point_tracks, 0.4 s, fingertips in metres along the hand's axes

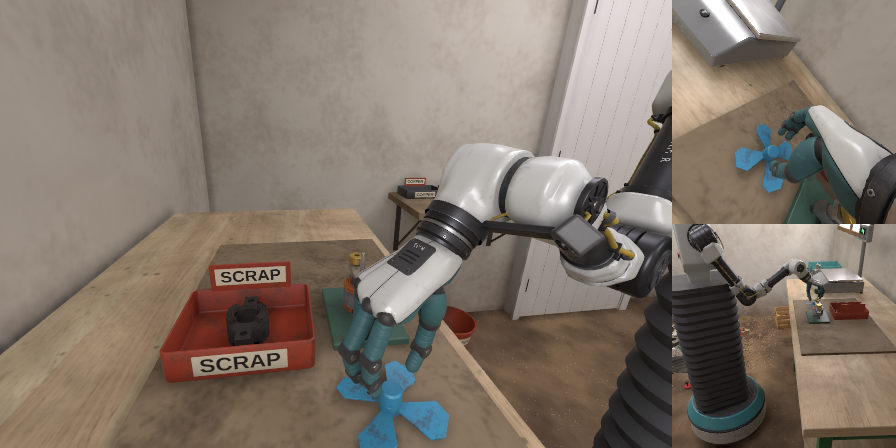R 60 152 314, -8 95 29, -87 7 -48, 43, tips 15 19 125, 24 76 125, 6 76 125, -10 40 66, -21 39 59. Base. Camera 307, 2 -95 -31
0: (409.2, 262.9, 0.280)
1: (414.2, 359.0, 0.329)
2: (367.4, 377.5, 0.299)
3 thumb: (0.015, 0.019, 0.125)
4 index: (0.024, 0.076, 0.125)
5 middle: (0.006, 0.076, 0.125)
6 ring: (-0.010, 0.040, 0.066)
7 little: (-0.021, 0.039, 0.059)
base: (0.000, 0.000, 0.000)

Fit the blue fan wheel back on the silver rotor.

0: (399.5, 289.4, 0.285)
1: (409.3, 378.5, 0.335)
2: (369.1, 398.4, 0.309)
3 thumb: (0.015, 0.023, 0.124)
4 index: (0.024, 0.071, 0.125)
5 middle: (0.006, 0.072, 0.125)
6 ring: (-0.010, 0.040, 0.065)
7 little: (-0.021, 0.039, 0.060)
